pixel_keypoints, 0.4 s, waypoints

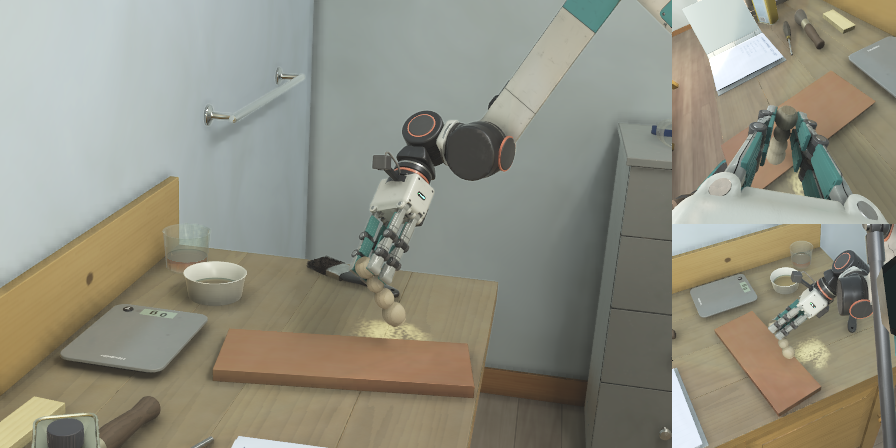R 59 66 1524, -37 82 -43, -65 9 75, 28. Camera 685, 4 -95 -31

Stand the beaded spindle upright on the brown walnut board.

R559499497526571492516568476
